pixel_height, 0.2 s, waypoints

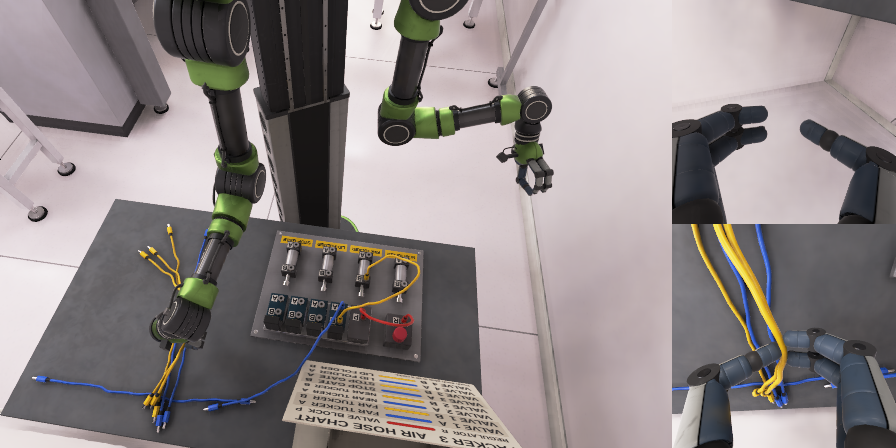R -359 1004 239, 0 100 0, 99 0 -13, 1, tips 0 -10 130, 12 7 132, -12 8 131. L 558 829 591, 19 47 -86, 2 88 48, 31, tips 0 24 129, 12 -24 130, -12 -24 130. Base. Camera 1073, 2 86 51, 100 -2 0

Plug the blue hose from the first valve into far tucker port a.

R158325139500501500499t500509495i500493496m500494497 L534193244500500500501t500500500i500500500m500500500 B500500500
